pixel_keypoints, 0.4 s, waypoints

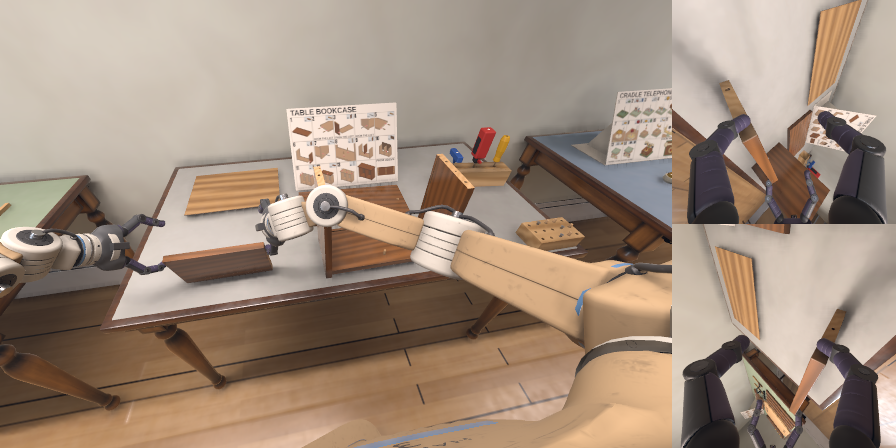R -180 13 675, -43 10 90, 17 98 -2, 80, tips 0 -49 146, 0 47 147. L -426 48 645, 26 0 96, -12 -99 3, 80, tips 0 48 146, 0 -48 146. Base. Head -24 44. Camera 640, 0 -72 -70

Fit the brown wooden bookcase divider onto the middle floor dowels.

R437499496423481495427530495t500500500i500494501 L278531508329499505333550506t500500500i500505500 E500500
